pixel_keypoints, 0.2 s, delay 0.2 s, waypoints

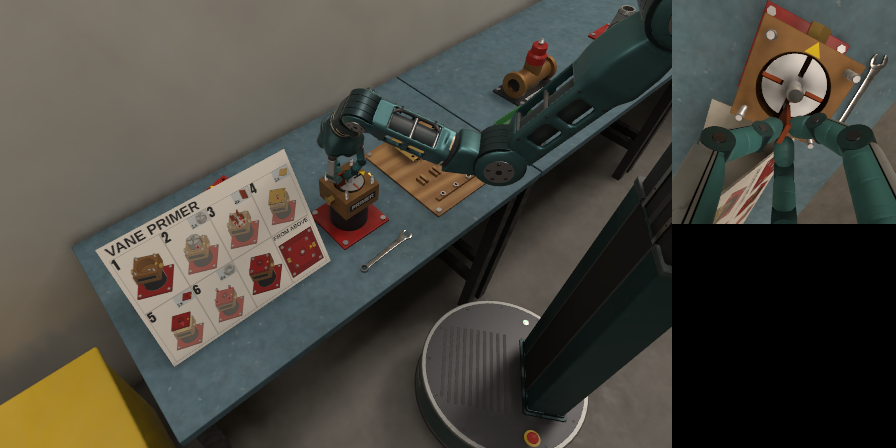R 11 -114 1076, 1 60 80, 56 66 -50, 7, tips 0 -10 153, 11 6 151, -11 6 152. Base. Camera 950, -2 -62 -78

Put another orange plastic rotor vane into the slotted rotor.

R504368504501422502506430506t499509496i501497500m504494498 B500500500
